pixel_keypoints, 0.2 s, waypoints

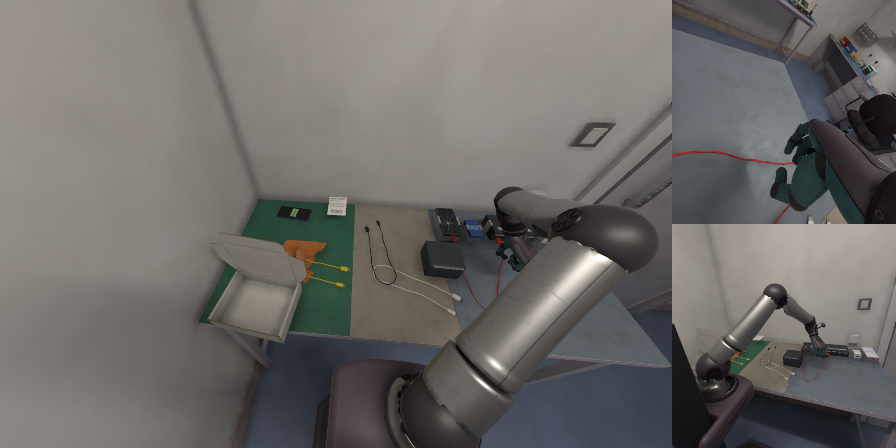R 565 130 736, -5 66 75, 64 60 -48, 11, tips 17 28 106, 17 65 108, 7 43 74, -10 40 66, -22 39 59. Base. Camera 729, 0 -68 -73

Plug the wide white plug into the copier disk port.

R693543457660565470670581458t500500499i500500501m500500500r500500500l500501499
